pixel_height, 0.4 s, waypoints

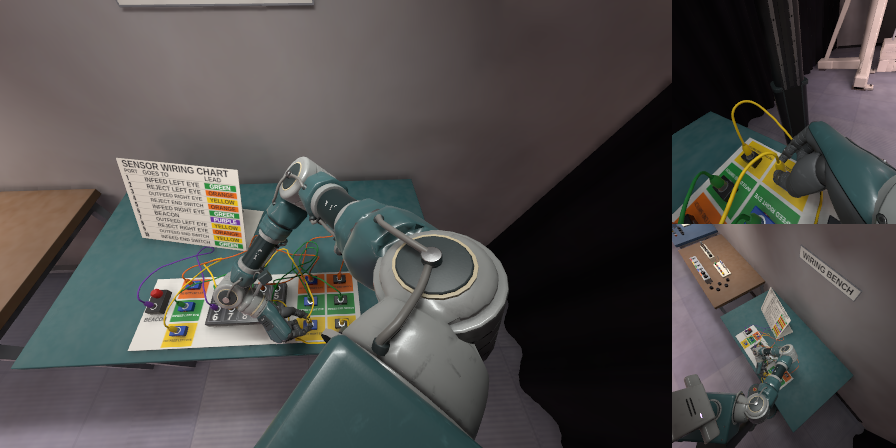R -80 679 141, 67 70 24, 32 2 -95, 2, tips 14 35 124, 16 59 125, 6 45 62, -10 43 56, -22 42 51. Base. Head -53 55. Camera 751, 0 82 57, 100 0 0

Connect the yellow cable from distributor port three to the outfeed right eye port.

R307321066500500500498t503512497i502488496m500500501r500500500l500500500 B500500500 E500499
